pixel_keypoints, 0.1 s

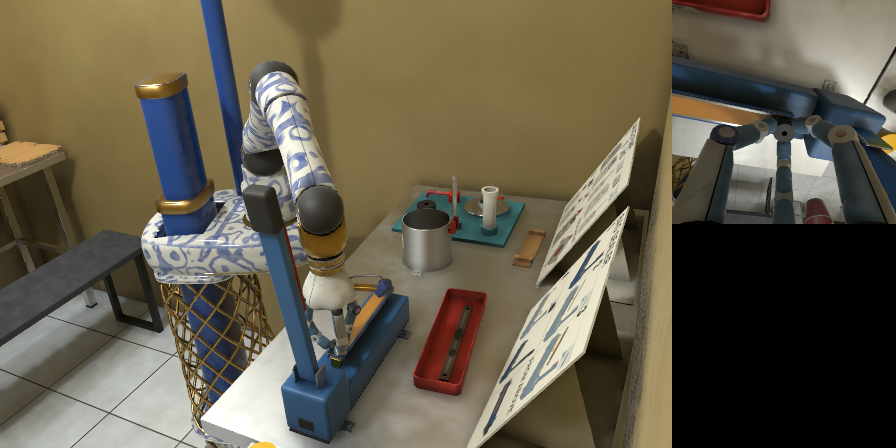R 0 203 993, 10 89 44, -70 38 -61, 21, tips 0 -18 146, 16 10 146, -16 9 146. Base. Camera 1533, -10 -89 -45

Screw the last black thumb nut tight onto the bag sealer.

R492587499505672490492678509t500512495i486493493m515494493 B500500500
